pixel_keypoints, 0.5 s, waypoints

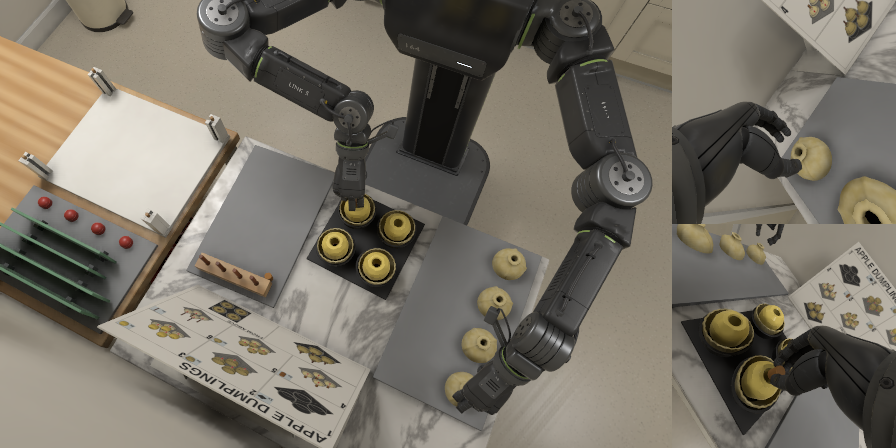R 45 -55 1019, 5 37 93, -10 93 -36, 9, tips 13 28 104, 20 50 105, 5 50 105, -8 35 47, -18 34 43. L 248 301 872, 5 37 93, 71 -66 22, 33, tips 12 -16 105, 20 -62 105, 5 -62 105, -8 -34 56, -18 -33 51. Base. Camera 1017, -5 -37 -93

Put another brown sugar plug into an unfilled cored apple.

R519426516520458512519471515t499510497i499496499m500495498r500501500l500501500 L648737500641728499624756501t500500500i500500500m500500500r500500499l500500500 B500500500
